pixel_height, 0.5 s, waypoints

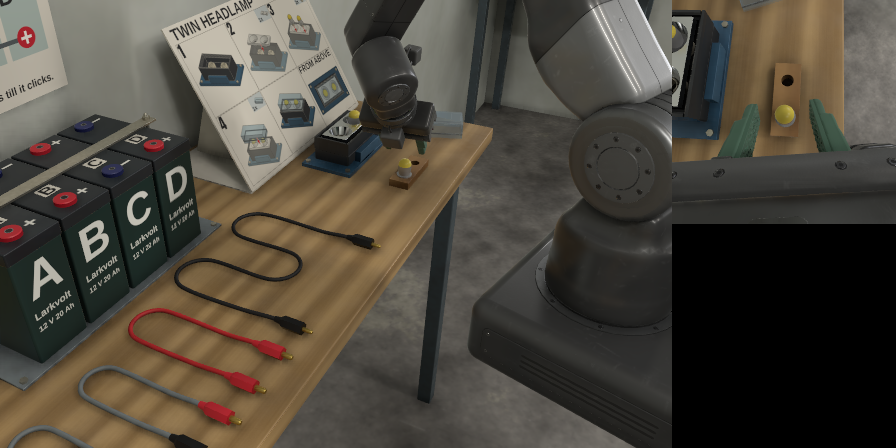R 118 505 995, 22 77 59, 94 0 -35, 48. Base. Camera 585, 0 56 83, 100 0 0

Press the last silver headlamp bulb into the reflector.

R404152058500500500495 B500500500
